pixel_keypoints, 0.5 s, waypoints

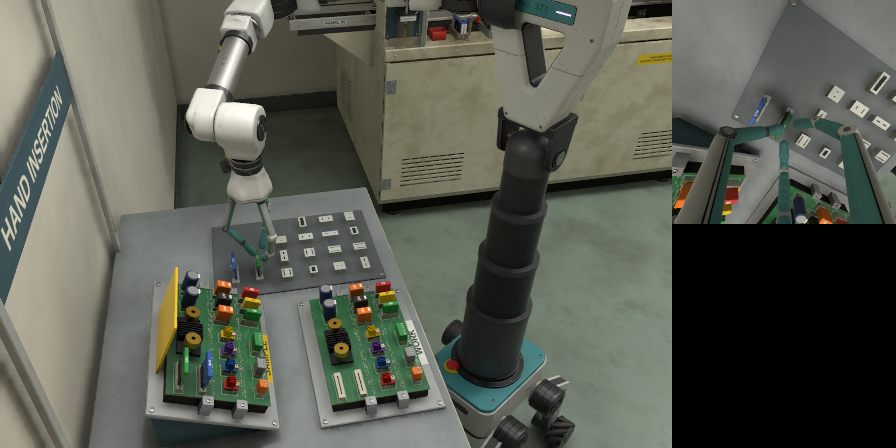R -163 56 1276, 1 79 61, 98 -13 15, 22, tips 0 -6 198, 19 11 199, -20 12 199. Base. Camera 892, -1 -79 -61

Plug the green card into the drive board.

R416475505410547504434542505t500488501i500500500m500500500 B500500500
